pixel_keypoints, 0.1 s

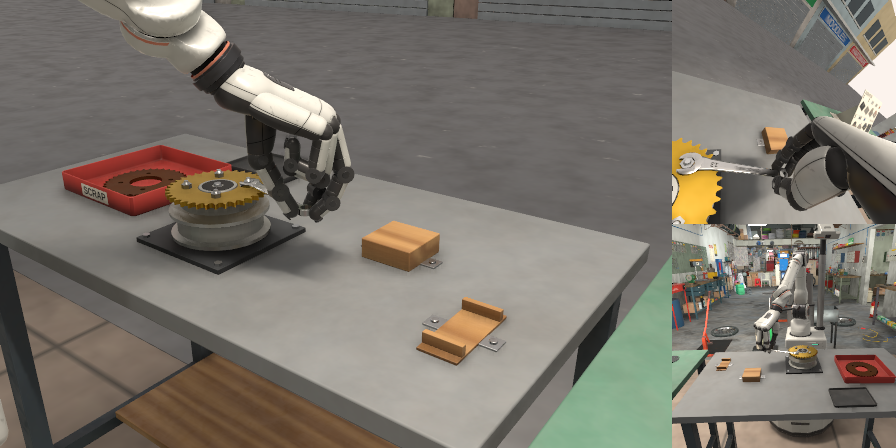R -47 -26 860, 6 91 41, 98 -14 16, 7, tips 22 55 175, 35 82 179, 8 86 179, -14 61 80, -31 59 72. Base. Camera 409, -1 -92 -39

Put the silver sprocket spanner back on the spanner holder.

R459334501459470502474467501t502524490i495482493m500485493r500500500l501499500 B500500500
